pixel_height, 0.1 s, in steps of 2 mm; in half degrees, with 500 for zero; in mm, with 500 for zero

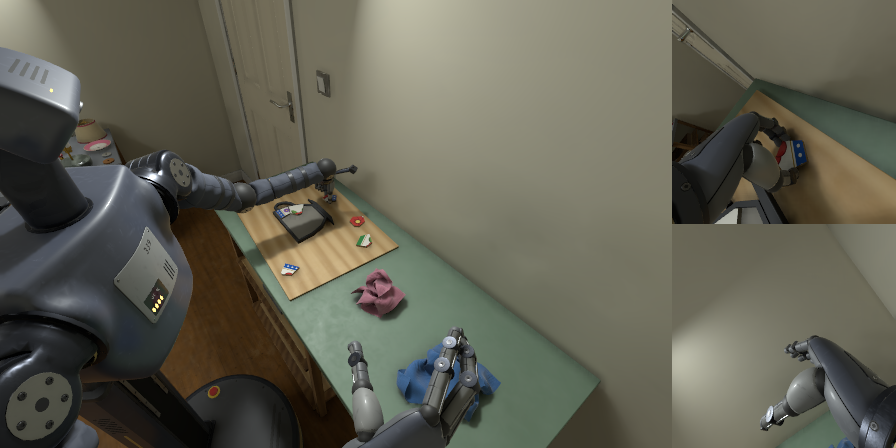R 63 339 182, 18 4 98, 90 -41 -14, 96, tips 15 -12 123, 21 106 124, 4 106 125, -13 107 122, -28 104 102. L -56 780 1084, 0 100 0, 16 0 -99, 42, tips 15 -19 124, 24 -76 125, 6 -75 125, -10 -40 64, -21 -39 58. Camera 1594, -2 65 76, 100 3 0

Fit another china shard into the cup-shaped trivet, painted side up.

R402345628500500500500 L328196406500500500485t501494499i499504499m500503499r500500497l501500498
